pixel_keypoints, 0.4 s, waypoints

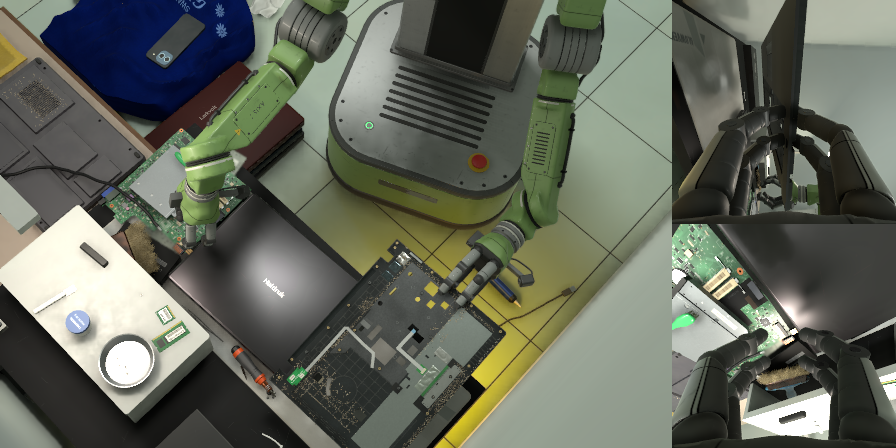R -271 6 1706, -23 45 86, 26 88 -39, 34, tips 19 -25 147, 18 25 147, -18 25 146, -18 -25 147. L 206 131 1603, -68 64 -36, 8 -43 -90, 0, tips 18 10 147, 18 -4 144, -18 -4 143, -18 9 147. Camera 1671, 3 -39 -92

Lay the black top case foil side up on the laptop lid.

R356419509357442512350482509t499499500i500500500m500500500r500500500 L613494515563539520561545520t500470481i500535475m500534476r500459470
